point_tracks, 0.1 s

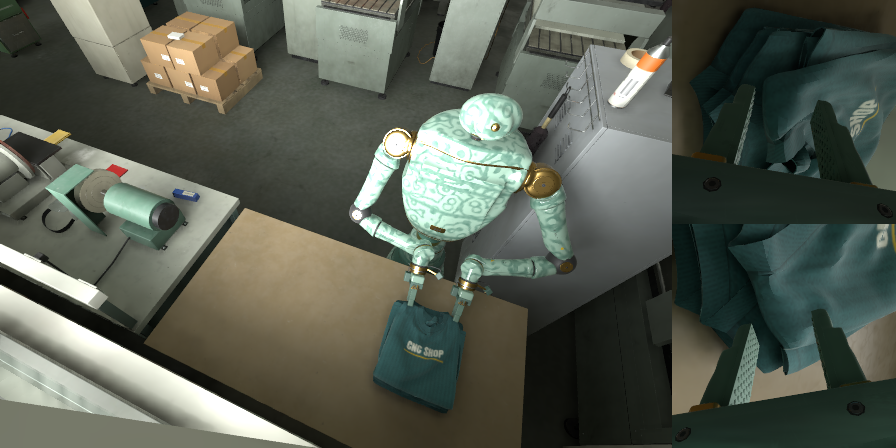R 298 307 1259, -20 97 17, -16 14 -98, 41. L 468 359 1228, -26 95 19, -26 12 -96, 43. Base. Camera 1283, 2 -58 -81
0: (416.5, 271.3, 1.238)
1: (408.7, 296.6, 1.288)
2: (409.8, 302.3, 1.229)
10: (464.9, 286.9, 1.205)
11: (455.5, 318.1, 1.198)
12: (453.8, 311.7, 1.258)
base: (0.000, 0.000, 0.000)

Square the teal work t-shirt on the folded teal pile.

0: (416.4, 271.4, 1.238)
1: (408.7, 296.6, 1.288)
2: (409.8, 302.4, 1.229)
10: (464.8, 287.4, 1.205)
11: (455.4, 318.6, 1.197)
12: (453.7, 312.2, 1.258)
